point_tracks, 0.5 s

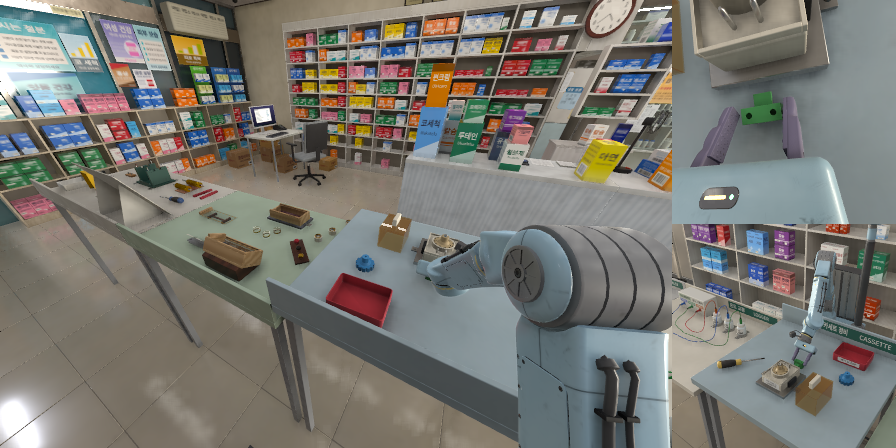R 342 161 714, 36 19 91, 88 25 -40, 54. Base. Camera 552, 0 -85 -53
0: (445.3, 273.8, 0.605)
1: (429.9, 269.5, 0.729)
2: (454.9, 277.4, 0.699)
base: (0.000, 0.000, 0.000)

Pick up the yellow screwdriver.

0: (455.3, 261.7, 0.588)
1: (440.2, 259.1, 0.712)
2: (466.0, 268.0, 0.678)
